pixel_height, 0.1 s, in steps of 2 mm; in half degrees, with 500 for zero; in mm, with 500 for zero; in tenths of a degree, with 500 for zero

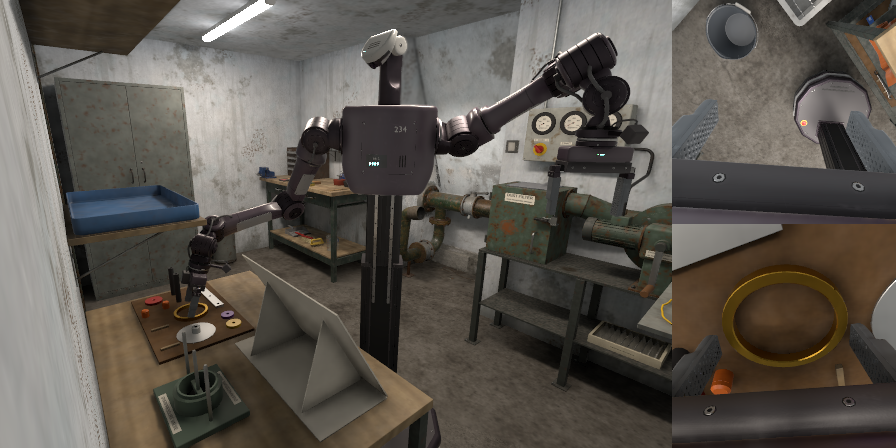R -481 552 1043, -26 95 -14, 45 0 -89, 110. L 490 144 672, 0 100 0, -99 0 12, 110. Base. Camera 1410, 0 25 97, 100 0 0

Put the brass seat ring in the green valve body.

R190308423500500500500 L582208633 B500500500
